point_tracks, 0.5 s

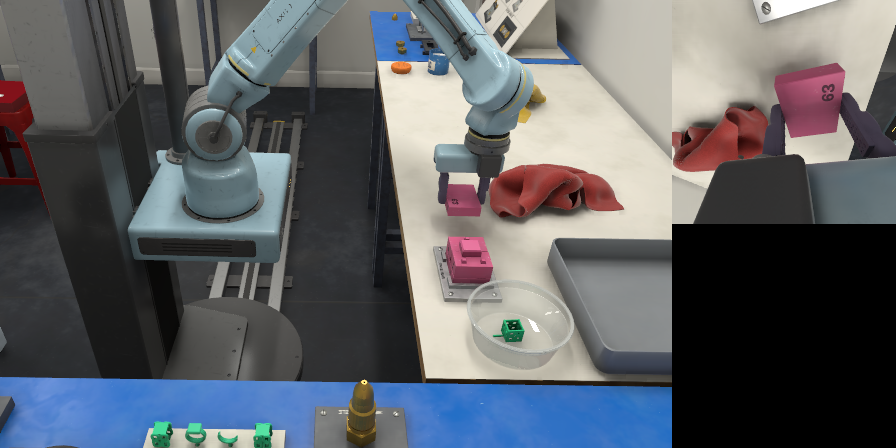R 235 -46 982, -2 83 56, -100 -2 0, 52. Camera 583, 2 -82 -58
0: (488.4, 128.9, 0.914)
1: (498.4, 195.6, 0.982)
2: (454.7, 194.7, 0.982)

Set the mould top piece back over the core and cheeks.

0: (503.6, 145.0, 0.815)
1: (511.4, 218.1, 0.883)
2: (465.8, 217.0, 0.882)
